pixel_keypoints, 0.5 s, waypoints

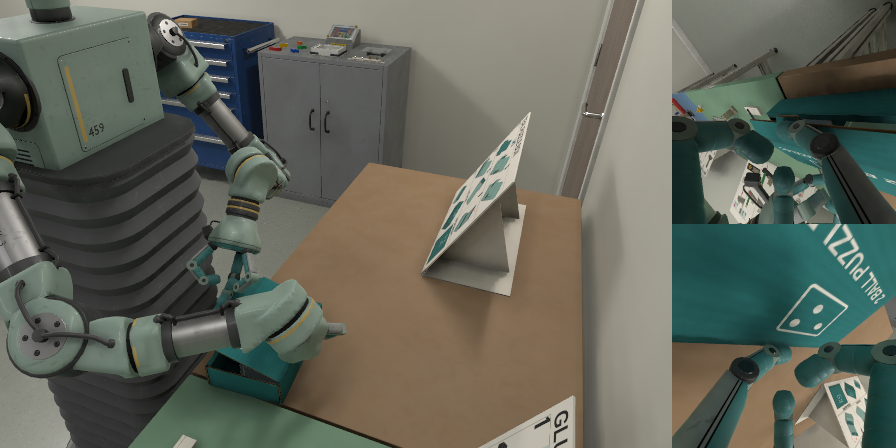R -55 202 869, 4 35 93, 34 -88 32, 10, tips 0 0 147, 17 9 108, -17 10 109. L -204 134 895, -20 97 -13, 17 17 97, 10, tips 0 0 146, 16 -9 108, -17 -10 108. Base. Camera 688, 1 -85 -53

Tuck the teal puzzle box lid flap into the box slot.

R460657502463688501470659503t500493503i500500501m500500500 L397538527388633525382633526t500500501i500500500m500500499 B500500500
